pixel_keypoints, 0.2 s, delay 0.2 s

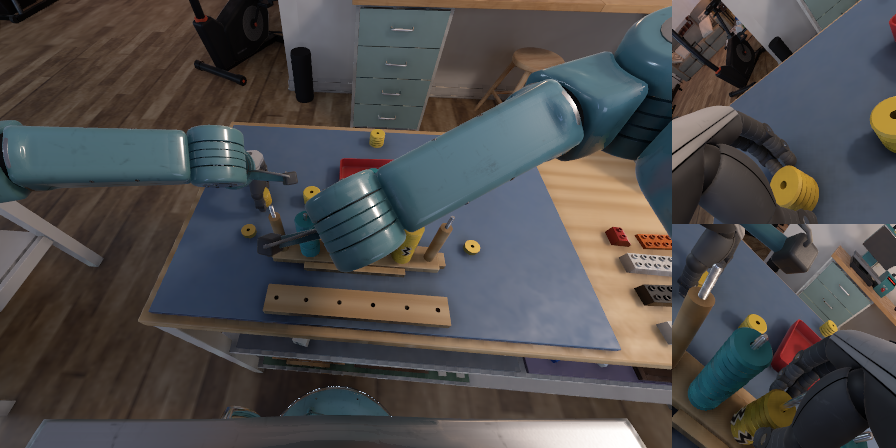R 9 18 455, 0 56 83, 8 -83 55, 31, tips 15 23 124, 24 69 125, 6 70 125. L -154 -60 567, 0 56 83, 18 81 -55, 44, tips 15 -17 124, 24 -76 126, 6 -77 125. Base. Head 0 56. Camera 473, 0 -56 -83

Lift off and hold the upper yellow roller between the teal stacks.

R506437482504524496506499475t502520495i499490497m499490497 L410387500426475497425436503t500502500i500498500m500499500 B500500500 E500500
